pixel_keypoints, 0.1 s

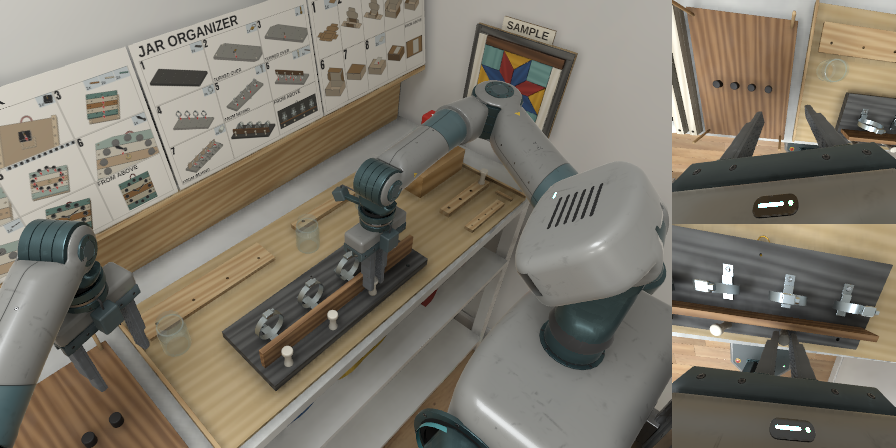R 79 118 1050, 2 74 67, 71 -48 51, 19. L -345 219 795, 0 73 68, 51 -59 63, 77. Base. Camera 887, 0 -73 -68

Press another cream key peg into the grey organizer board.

R538525506533589510539581501 L261634501308669501261738501 B500500500
